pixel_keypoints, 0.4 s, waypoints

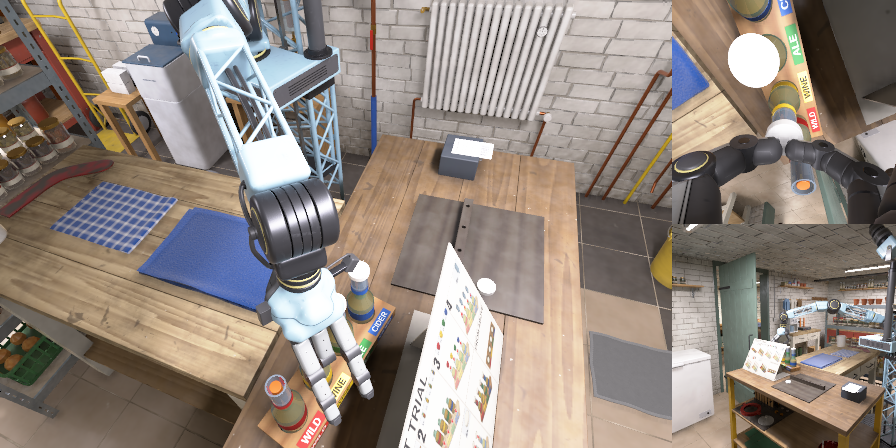R -52 195 608, -2 72 69, 58 57 -58, 2, tips 0 -14 155, 30 123 158, 0 11 158, -30 124 158. Base. Camera 776, -8 -67 -74

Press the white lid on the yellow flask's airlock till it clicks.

R465611496466668495472679500t500504500i500488510m500493498r500487511 B500500500
